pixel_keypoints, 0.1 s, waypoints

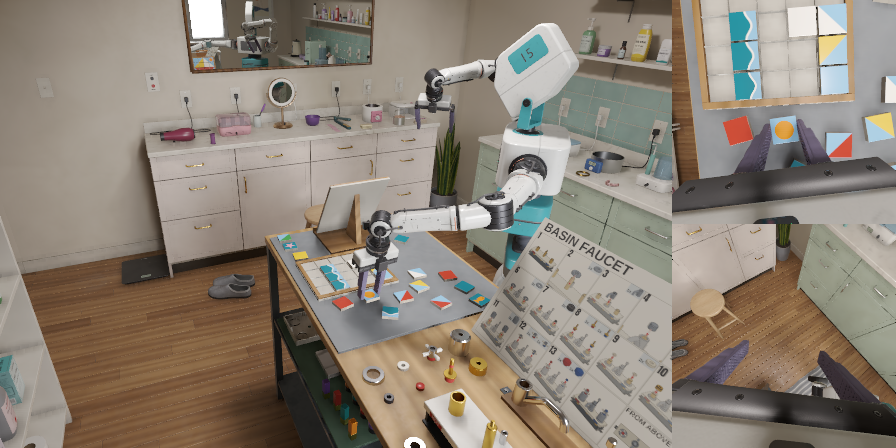R 430 -421 1993, 18 57 80, 93 18 -33, 128. L 102 209 1406, -9 81 58, 89 -20 42, 46. Base. Camera 850, 1 -89 -45

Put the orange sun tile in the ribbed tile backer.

R597323500580352500614357500 L537542507539583505524590508 B500500500
